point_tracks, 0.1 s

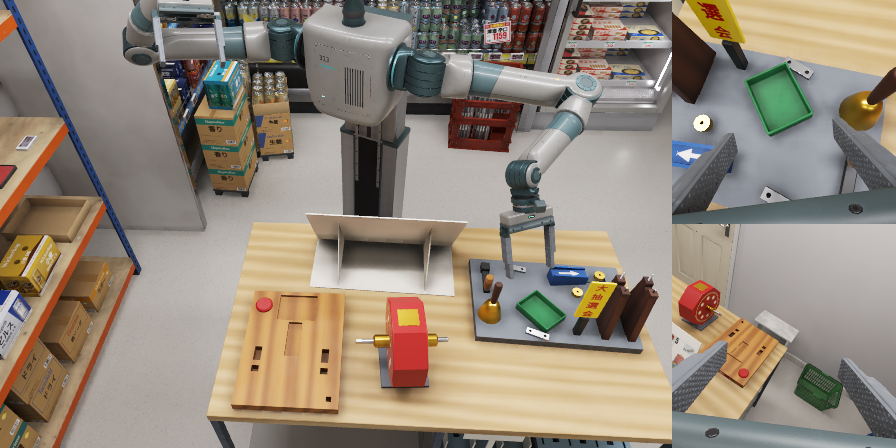R -343 -393 1233, 19 96 -22, -93 11 -35, 128. L 521 119 1380, 17 95 27, -96 22 -18, 110. Base. Camera 1216, -3 -69 -72
0: (185.8, 16.0, 1.260)
1: (223.2, 59.5, 1.259)
2: (159.7, 59.1, 1.208)
10: (526.0, 225.0, 1.347)
11: (507.4, 273.1, 1.368)
12: (550.6, 261.5, 1.391)
base: (0.000, 0.000, 0.000)

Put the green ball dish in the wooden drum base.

0: (185.7, 16.1, 1.260)
1: (223.1, 59.5, 1.259)
2: (159.7, 59.2, 1.208)
10: (527.9, 234.0, 1.335)
11: (512.6, 283.6, 1.354)
12: (553.1, 268.0, 1.386)
